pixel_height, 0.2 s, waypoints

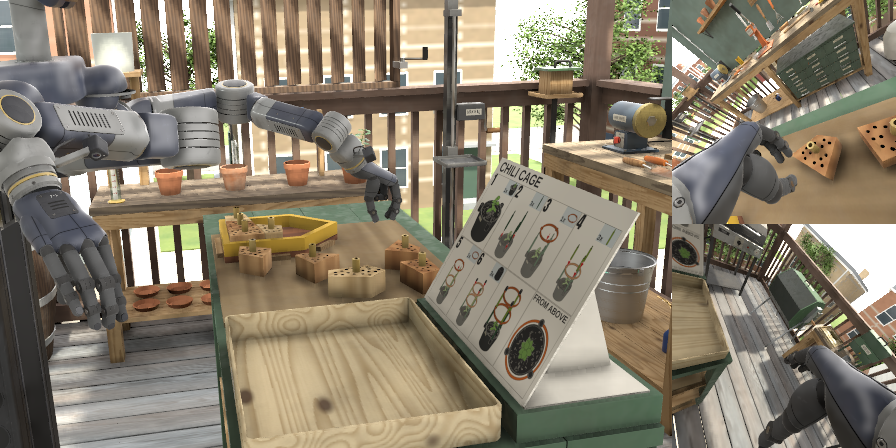R -299 310 793, 3 100 -4, 75 -5 -66, 96, tips 15 -12 123, 21 106 124, 4 106 125, -13 107 122, -28 104 102. L 95 429 1603, 3 100 3, -85 4 -52, 24, tips 15 -27 124, 24 -67 126, 6 -66 125, -10 -40 66, -22 -39 60. Base. Camera 559, -1 27 96, 100 3 0

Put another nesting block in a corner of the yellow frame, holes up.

R088303249 L398220119500510498499t500500500i500500500r500500500l501500499
